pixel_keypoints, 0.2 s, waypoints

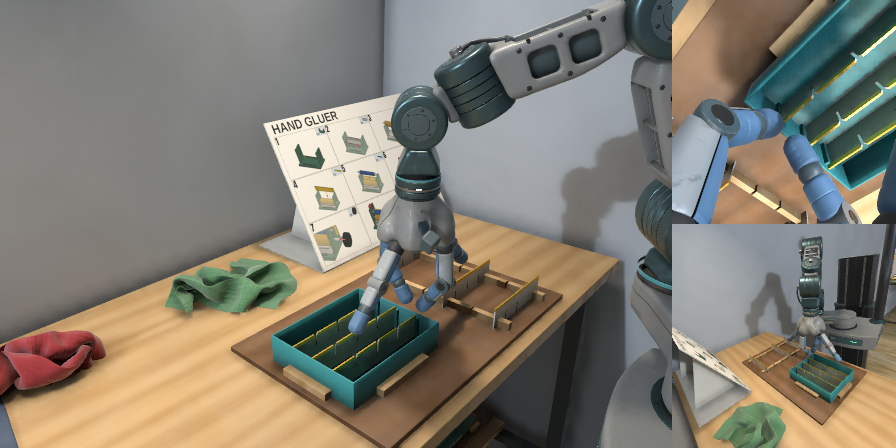R 112 105 813, 3 91 41, -73 -26 63, 8, tips 0 -14 158, 124 0 138, 0 13 157, -124 0 138. Camera 497, -2 -92 -38

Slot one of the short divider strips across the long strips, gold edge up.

R603476514607594514593586510t500501500i500500500m500500501r500500500
